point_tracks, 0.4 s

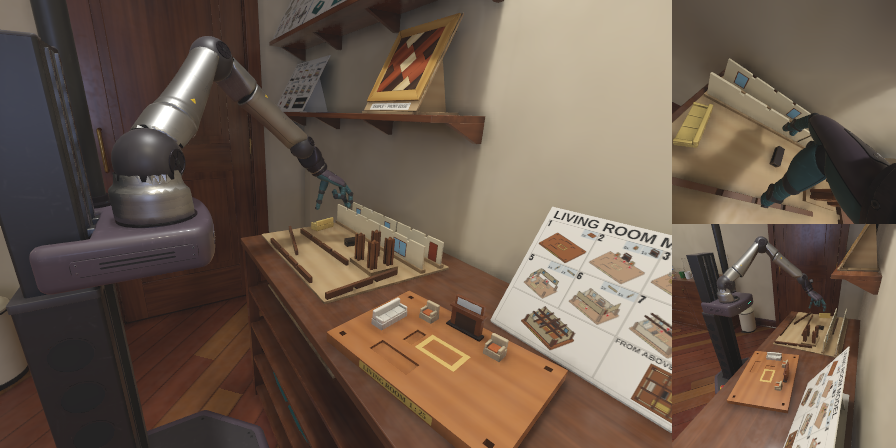R -10 -68 1164, -2 95 32, 93 -11 35, 96, tips 15 -11 123, 24 103 125, 6 105 126, -10 40 66, -21 39 59. Base. Camera 460, 2 -95 -32
0: (332.5, 170.2, 1.125)
1: (316.6, 205.3, 1.143)
2: (347.0, 202.6, 1.184)
3: (0.015, -0.011, 0.123)
4: (0.024, 0.103, 0.125)
5: (0.006, 0.105, 0.126)
6: (-0.010, 0.040, 0.066)
7: (-0.021, 0.039, 0.059)
base: (0.000, 0.000, 0.000)

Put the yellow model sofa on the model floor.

0: (324.8, 167.6, 1.234)
1: (312.0, 200.7, 1.239)
2: (336.1, 196.5, 1.307)
3: (0.015, -0.011, 0.124)
4: (0.024, 0.104, 0.125)
